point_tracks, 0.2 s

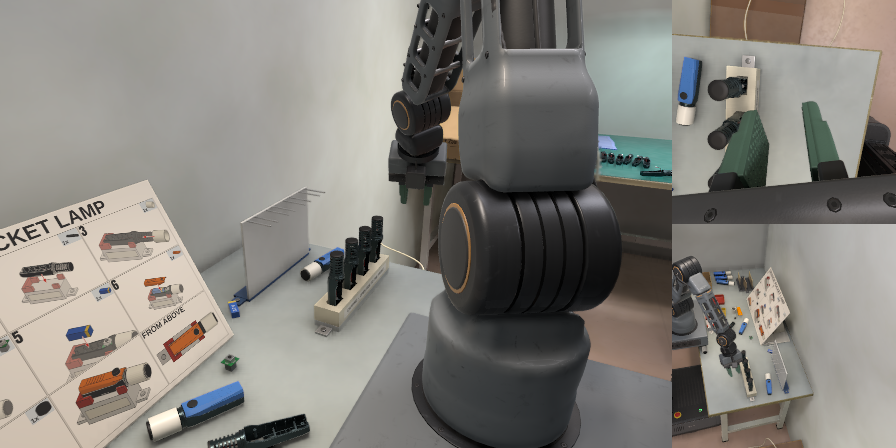R 149 -57 835, 10 66 75, 98 9 -20, 30. Base. Camera 490, 0 -92 -40
0: (417.5, 141.4, 0.745)
1: (401.2, 191.3, 0.840)
2: (428.5, 193.3, 0.830)
base: (0.000, 0.000, 0.000)

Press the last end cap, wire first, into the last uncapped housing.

done
